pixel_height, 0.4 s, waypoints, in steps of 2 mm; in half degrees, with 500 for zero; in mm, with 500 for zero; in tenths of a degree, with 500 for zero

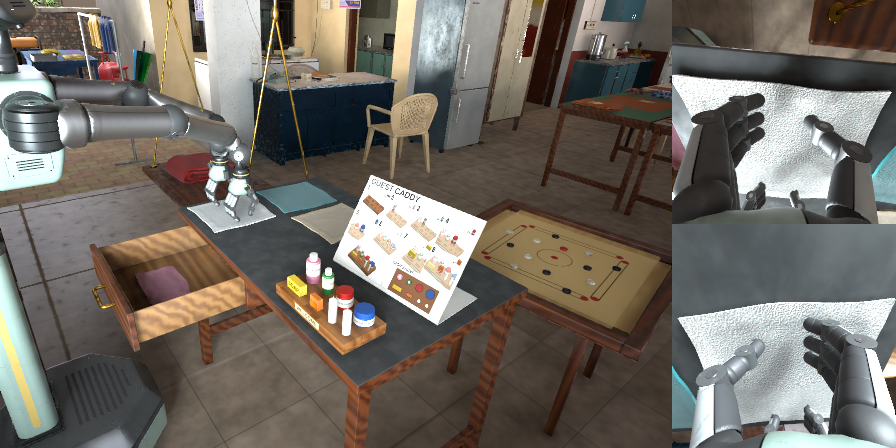R -320 736 1529, -1 100 -2, -80 -2 -61, 45, tips 0 -32 145, 23 30 147, 0 31 147, -23 31 147. L -426 737 1664, -1 100 -1, 79 2 61, 46, tips 0 33 145, 23 -30 147, 0 -31 146, -23 -31 147. Base. Camera 1565, 2 45 89, 100 -4 0

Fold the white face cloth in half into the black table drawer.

R241213415500500500501t500500500i500500500m500500500r500500500 L221198414500500500501i500500500m500500500r500500500 B500500500
